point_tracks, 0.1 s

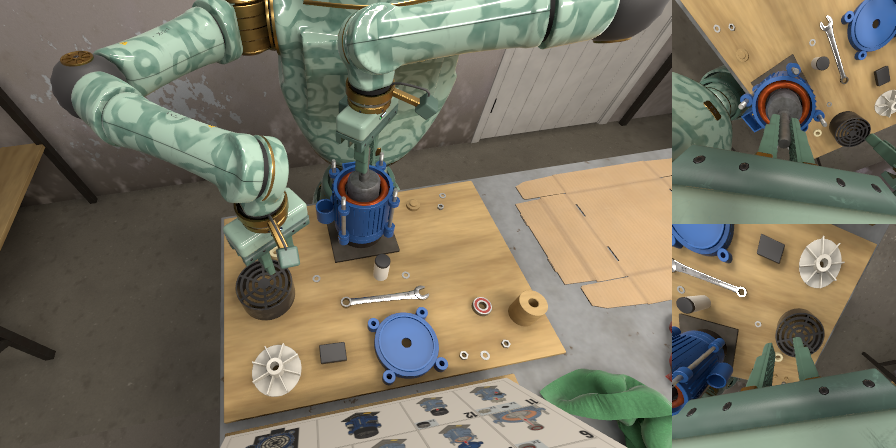R -94 58 581, 2 59 81, -75 54 -37, 27. L 51 -109 619, 2 59 81, -56 68 -48, 14. Base. Camera 1483, -2 -59 -81
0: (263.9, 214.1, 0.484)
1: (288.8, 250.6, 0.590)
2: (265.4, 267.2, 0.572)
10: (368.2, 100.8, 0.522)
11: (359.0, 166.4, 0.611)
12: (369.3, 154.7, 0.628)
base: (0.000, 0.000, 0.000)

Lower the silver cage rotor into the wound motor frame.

0: (264.1, 214.0, 0.484)
1: (288.9, 250.5, 0.590)
2: (265.5, 267.0, 0.572)
10: (367.1, 111.3, 0.537)
11: (361.0, 171.3, 0.630)
12: (366.9, 164.4, 0.639)
